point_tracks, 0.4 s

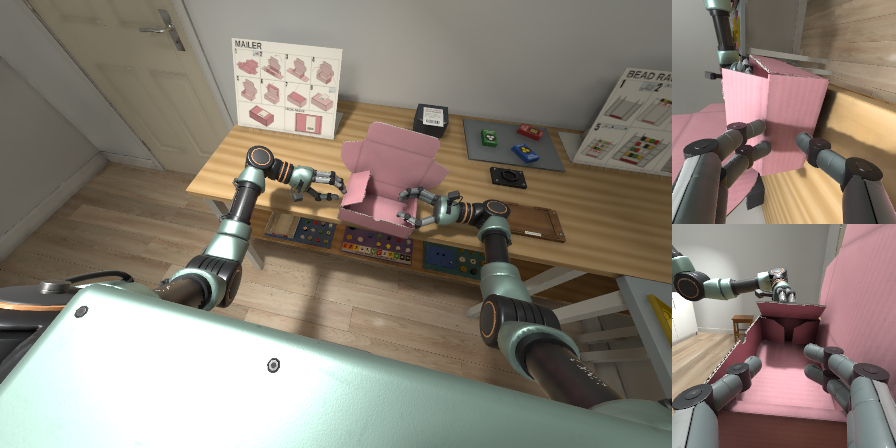R 197 -54 681, -97 -14 17, 20 -88 43, 43, tips 0 -32 146, 12 28 147, -12 29 147. L 4 -95 704, 89 29 34, -45 46 77, 27, tips 0 21 145, 12 -27 148, -12 -20 146. Base. Head 13 57. Camera 619, 0 -54 -84
0: (445.9, 209.9, 0.660)
1: (401.6, 213.8, 0.668)
2: (403.3, 195.6, 0.695)
3: (0.000, -0.032, 0.146)
4: (0.012, 0.028, 0.147)
5: (-0.012, 0.029, 0.147)
10: (298.7, 177.4, 0.663)
11: (332.9, 195.9, 0.722)
12: (340.0, 187.1, 0.686)
13: (0.000, 0.021, 0.145)
14: (0.012, -0.027, 0.148)
15: (-0.012, -0.020, 0.146)
base: (0.000, 0.000, 0.000)
head: (0.226, 1.000)

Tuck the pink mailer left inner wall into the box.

0: (442.6, 213.4, 0.671)
1: (399.2, 216.4, 0.678)
2: (401.1, 198.6, 0.704)
3: (0.000, -0.031, 0.146)
5: (-0.012, 0.027, 0.147)
10: (300.9, 182.0, 0.678)
11: (334.1, 200.0, 0.739)
12: (341.6, 190.7, 0.698)
14: (0.012, -0.035, 0.150)
15: (-0.012, -0.021, 0.146)
